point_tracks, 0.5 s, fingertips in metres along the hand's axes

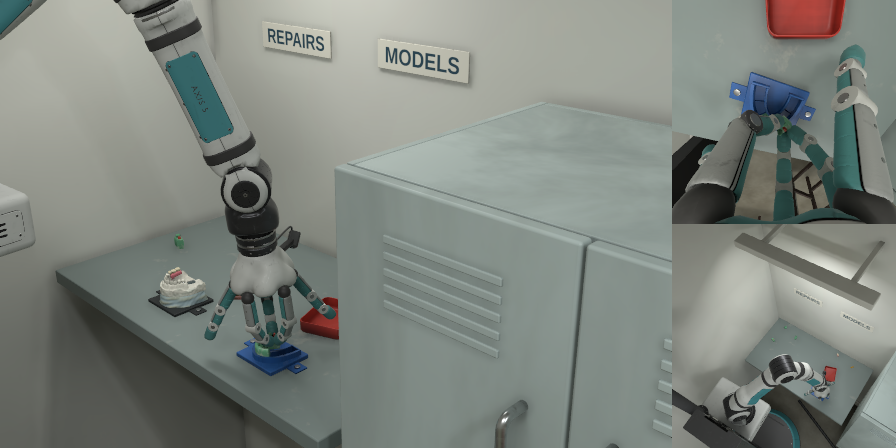R -98 170 1303, 12 90 41, 15 39 -91, 9, tips 0 -13 147, 95 -31 143, 7 10 146, -7 10 146, -97 -31 142. Base. Camera 695, -2 -93 -37
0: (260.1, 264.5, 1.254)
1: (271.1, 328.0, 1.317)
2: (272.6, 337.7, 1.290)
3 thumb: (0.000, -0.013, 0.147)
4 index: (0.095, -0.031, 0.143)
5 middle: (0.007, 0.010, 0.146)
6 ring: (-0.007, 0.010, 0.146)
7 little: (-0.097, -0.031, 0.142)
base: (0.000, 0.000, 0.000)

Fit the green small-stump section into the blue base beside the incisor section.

0: (260.8, 276.3, 1.260)
1: (272.0, 340.4, 1.319)
2: (273.1, 347.2, 1.301)
3 thumb: (0.000, -0.001, 0.140)
4 index: (0.100, -0.033, 0.139)
5 middle: (0.005, 0.004, 0.143)
6 ring: (-0.003, -0.002, 0.139)
7 little: (-0.096, -0.031, 0.142)
